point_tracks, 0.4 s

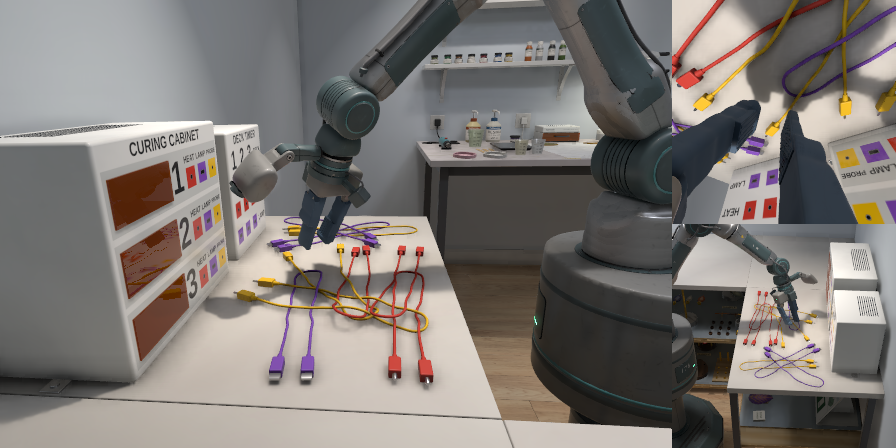R -50 27 762, -27 82 51, -80 10 -60, 27. Base. Camera 314, -3 -95 -30
0: (324.4, 180.4, 0.701)
1: (317.7, 236.5, 0.776)
2: (295.9, 239.8, 0.748)
base: (0.000, 0.000, 0.000)

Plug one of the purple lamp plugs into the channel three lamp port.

0: (307.1, 186.6, 0.665)
1: (291.2, 247.3, 0.729)
2: (274.9, 253.6, 0.688)
